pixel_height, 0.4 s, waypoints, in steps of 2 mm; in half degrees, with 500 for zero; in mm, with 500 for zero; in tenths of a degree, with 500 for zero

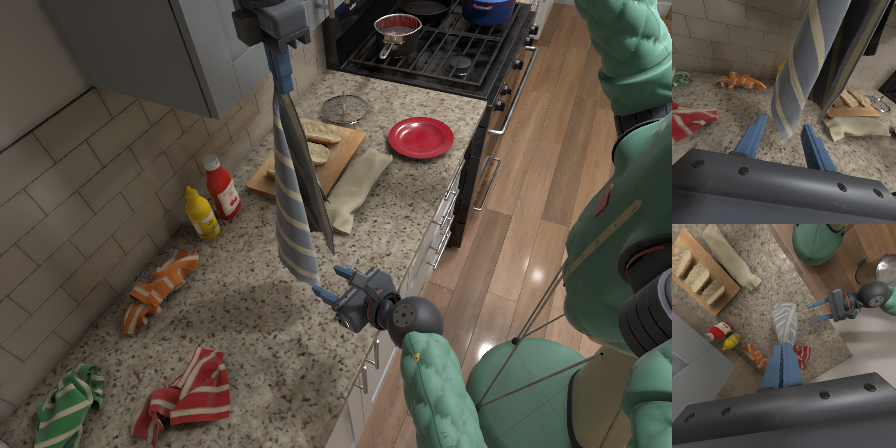R -106 346 564, 0 100 1, 60 1 -80, 2. L -70 705 449, -69 34 64, 68 0 73, 49. Base. Camera 1366, -6 76 64, 100 8 0

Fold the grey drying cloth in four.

R282082510500500500498 L328280331500500500500 B500500500
